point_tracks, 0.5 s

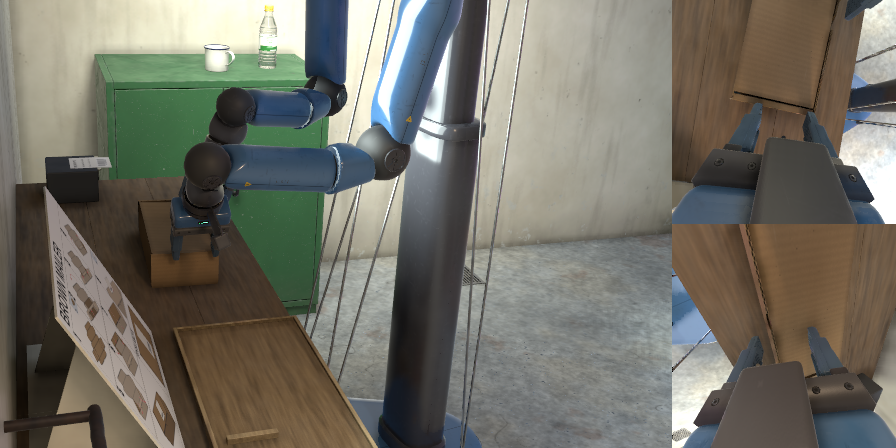R -273 -26 1739, -36 90 25, -88 -24 -41, 66. L -252 44 1563, -21 62 76, 94 -8 32, 60. Base. Camera 708, 6 -93 -37
0: (217.6, 154.9, 1.709)
1: (218.2, 215.3, 1.757)
2: (177.7, 204.9, 1.722)
10: (200.6, 205.4, 1.472)
11: (216.4, 245.7, 1.576)
12: (172.0, 249.6, 1.550)
base: (0.000, 0.000, 0.000)

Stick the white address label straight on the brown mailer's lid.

0: (190.5, 135.3, 1.770)
1: (174.1, 191.8, 1.796)
2: (151.9, 181.6, 1.772)
10: (192.3, 164.0, 1.529)
11: (188.2, 223.7, 1.586)
12: (176.2, 223.0, 1.579)
